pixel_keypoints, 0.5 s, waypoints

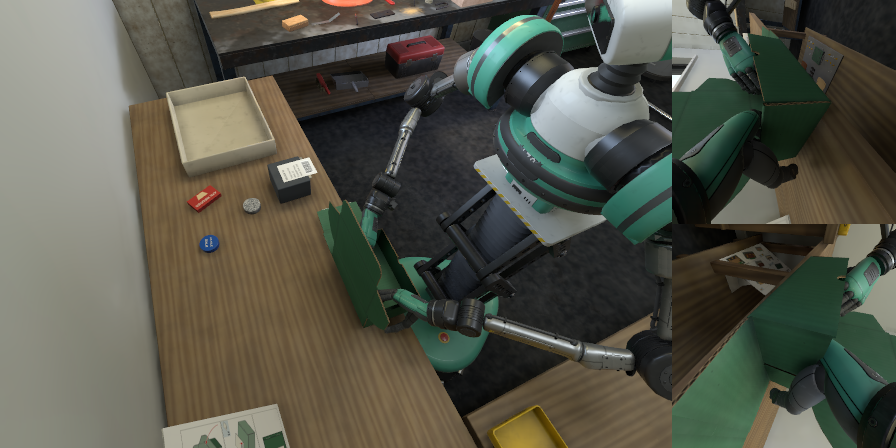R 24 74 961, -82 48 32, 32 84 -43, 35, tips 15 19 124, 20 71 125, 4 67 124, -12 69 121, -28 71 110. L 122 244 839, -68 62 39, 42 76 -49, 50, tips 15 -20 124, 21 -86 125, 4 -85 125, -13 -86 122, -27 -86 110. Base. Camera 867, 3 -56 -83

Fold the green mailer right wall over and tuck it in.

R543484438505504460514535451t500495501i500508500m500512500r500511500l501510499 L574586491563656504540599538t500526500i500482499m500480500r500480499l499483494 B500500500
